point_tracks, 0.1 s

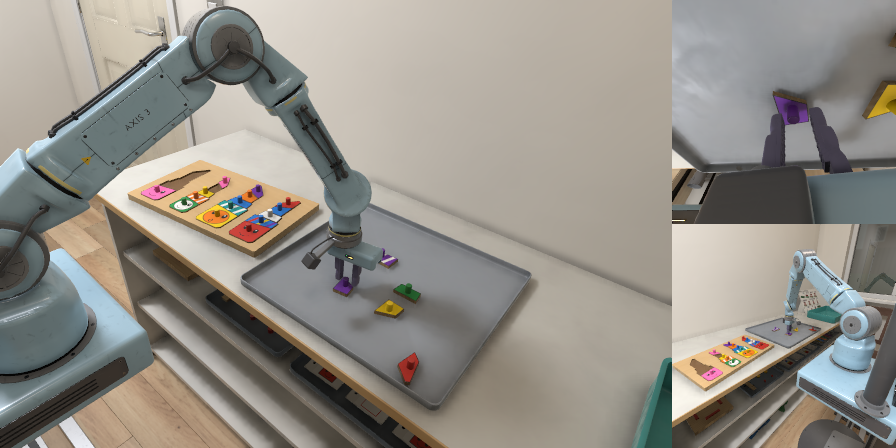R 12 104 930, -4 84 55, 86 31 -40, 26. Base. Camera 637, 4 -83 -55
0: (344.0, 225.1, 0.864)
1: (331.5, 269.4, 0.940)
2: (350.7, 277.2, 0.921)
base: (0.000, 0.000, 0.000)

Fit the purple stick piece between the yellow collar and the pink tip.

0: (344.3, 229.2, 0.868)
1: (332.6, 273.2, 0.942)
2: (350.2, 280.4, 0.925)
